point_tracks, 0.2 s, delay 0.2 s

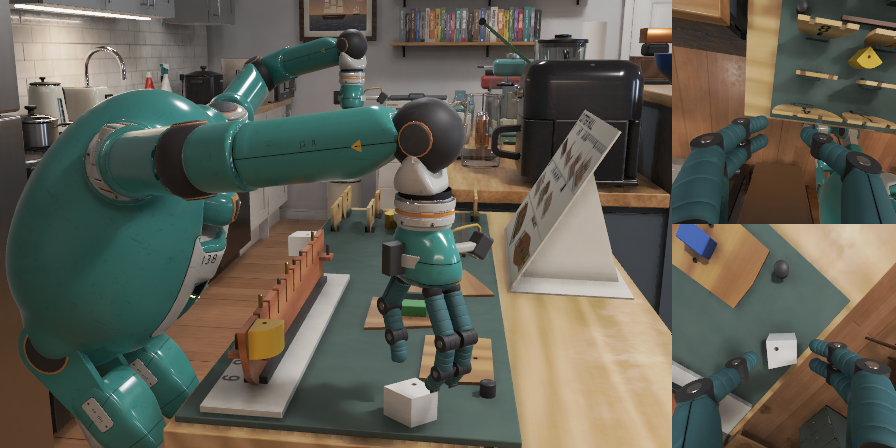R 87 142 763, 0 97 24, 52 20 -83, 55, tips 0 -37 145, 12 35 147, -12 35 146. L 37 -179 1731, 0 98 22, -8 22 -97, 35, tips 0 27 145, 12 -25 147, -12 -25 147. Base. Camera 384, 0 -97 -23
0: (422.4, 249.0, 0.734)
1: (398.1, 347.9, 0.794)
2: (442.5, 374.0, 0.732)
3: (0.000, -0.037, 0.145)
4: (0.012, 0.035, 0.147)
5: (-0.012, 0.035, 0.146)
10: (350.8, 95.1, 1.704)
11: (350.1, 148.2, 1.704)
12: (351.4, 145.5, 1.757)
13: (0.000, 0.027, 0.145)
14: (0.012, -0.025, 0.147)
15: (-0.012, -0.025, 0.147)
base: (0.000, 0.000, 0.000)

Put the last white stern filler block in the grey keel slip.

0: (413.7, 275.8, 0.741)
1: (392.7, 373.9, 0.797)
2: (431.2, 398.5, 0.740)
3: (0.000, -0.031, 0.145)
4: (0.012, 0.030, 0.146)
5: (-0.012, 0.031, 0.146)
10: (359.5, 101.7, 1.673)
11: (366.1, 155.8, 1.675)
12: (352.6, 152.8, 1.726)
13: (0.000, 0.029, 0.145)
14: (0.012, -0.029, 0.147)
15: (-0.012, -0.029, 0.147)
